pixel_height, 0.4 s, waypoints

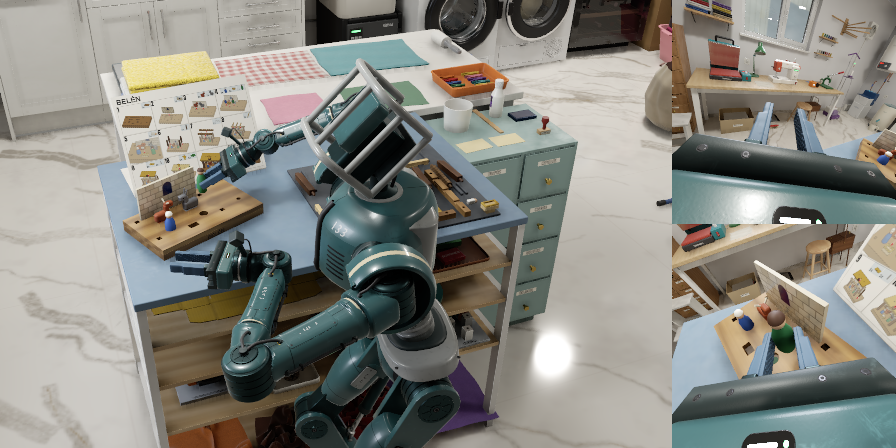R -366 1107 1888, -85 49 -20, -23 0 97, 27. L -326 968 1317, -99 0 10, 10 1 99, 30. Base. Camera 1225, 0 55 83, 100 0 0

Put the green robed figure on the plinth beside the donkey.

R204180118500500500473 L178260258500500500500 B524502500
